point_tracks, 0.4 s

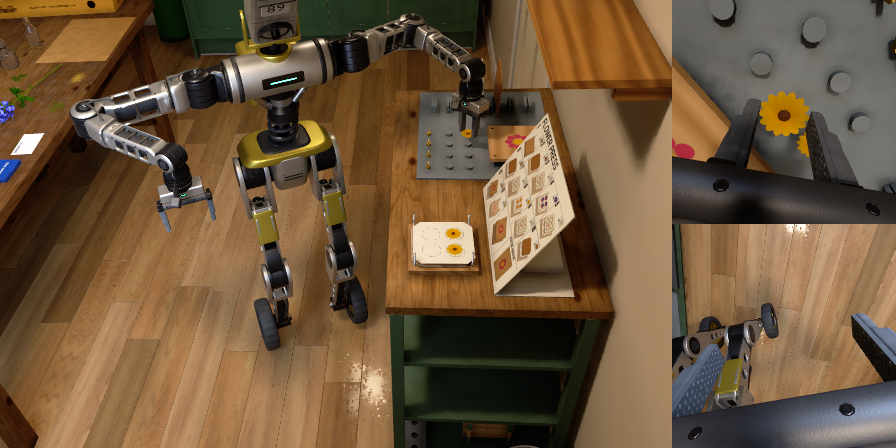R -388 -8 1750, 8 74 67, -95 26 -18, 110. L 412 -291 2038, 8 74 67, -62 -49 62, 40. Base. Camera 1253, -8 -74 -67
0: (179.1, 184.7, 1.670)
1: (213.5, 213.5, 1.762)
2: (165.4, 226.3, 1.738)
10: (469.5, 95.9, 1.958)
11: (460.3, 125.7, 2.056)
12: (474.7, 133.4, 2.019)
base: (0.000, 0.000, 0.000)

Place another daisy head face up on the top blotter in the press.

0: (179.2, 184.8, 1.670)
1: (213.6, 213.5, 1.762)
2: (165.5, 226.3, 1.738)
10: (463.9, 108.9, 1.882)
11: (454.5, 139.4, 1.980)
12: (469.0, 147.4, 1.944)
